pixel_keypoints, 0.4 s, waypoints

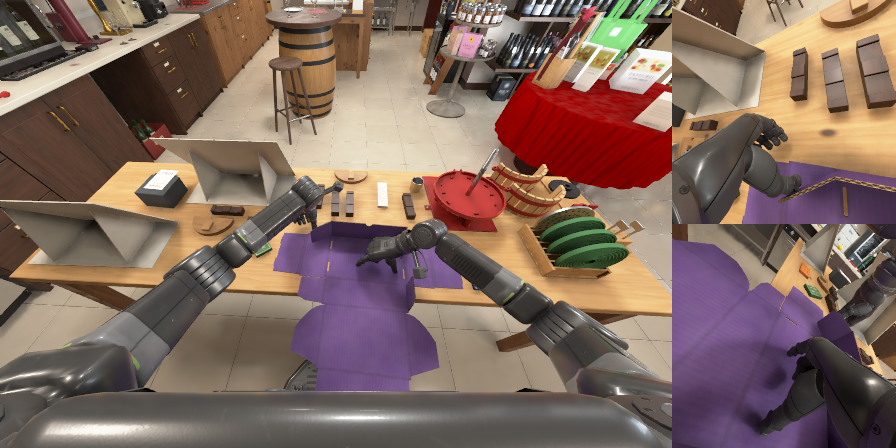R 129 139 721, 0 62 79, -98 -15 12, 73, tips 15 -14 123, 15 106 123, 7 43 74, -10 40 66, -21 39 60. L -90 5 794, 10 76 64, 46 53 -71, 56, tips 16 -12 124, 21 -82 125, 4 -83 125, -12 -83 122, -28 -85 109. Base. Head 0 52. Camera 1464, 0 -62 -78

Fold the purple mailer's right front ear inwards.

R545536510551569509527562507t499508502i500499500m500500500r500500499l500500500 L479471463486523476480496482t499502500i500500500m500500500r500501500l500500500 B500500500
